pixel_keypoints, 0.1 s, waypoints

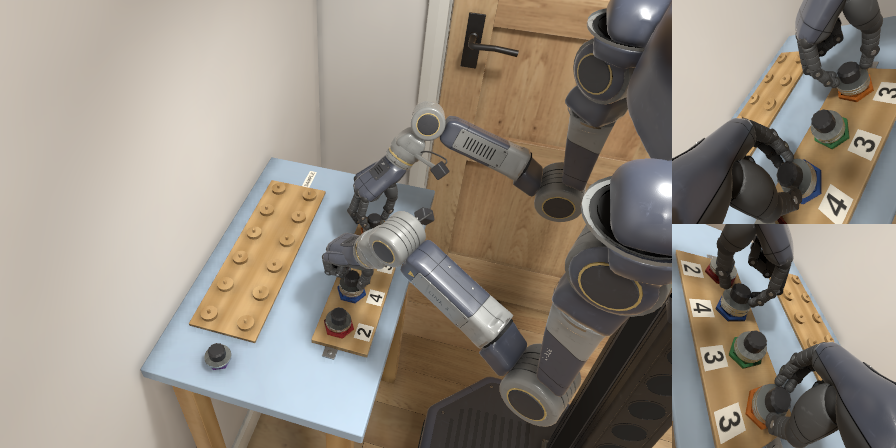R 81 -12 1238, 1 69 72, -91 30 -28, 32, tips 15 23 125, 23 70 125, 6 70 125, -10 40 62, -22 39 56. L 31 101 1122, 1 70 72, 67 53 -52, 31, tips 15 -24 125, 24 -70 126, 7 -70 125, -10 -41 64, -22 -40 57. Base. Camera 935, 0 -70 -72

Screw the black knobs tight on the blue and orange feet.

R540426500541476509533503490t500501500i500499500m500500500r500500502l501500502 L516513501527577512503577489t500500500i500501500m500500500r500500501l500500501 B500500500
